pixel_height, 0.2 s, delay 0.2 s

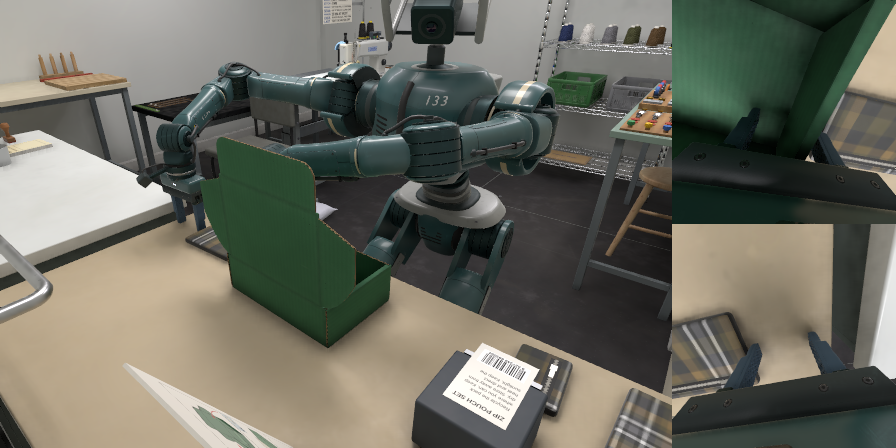R -358 486 940, 0 100 0, -80 0 59, 65. L -124 483 764, 0 100 0, -80 0 60, 65. Base. Camera 501, -1 47 88, 100 1 0

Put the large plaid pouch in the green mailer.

R193222015500500500500 L274256018500500500500 B500500500
